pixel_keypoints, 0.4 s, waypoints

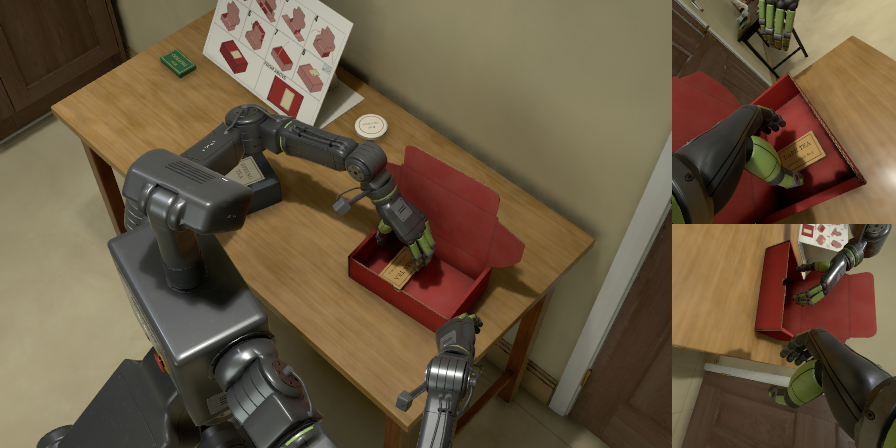R 253 240 1555, 59 32 74, -31 -76 57, 50, tips 15 14 124, 21 79 125, 4 79 125, -12 80 122, -27 82 109. L 132 59 1726, 1 60 80, -78 -49 38, 81, tips 15 1 125, 21 -94 125, 4 -94 125, -12 -96 122, -28 -95 107. Base. Camera 1497, -1 -60 -80

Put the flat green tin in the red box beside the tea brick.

R602669500640712501627668499t500500500i500499500m500499500r500500499l500500500 L546445473521482475566517477t500501500i499499500m500500500r500501500l500500500 B500500500
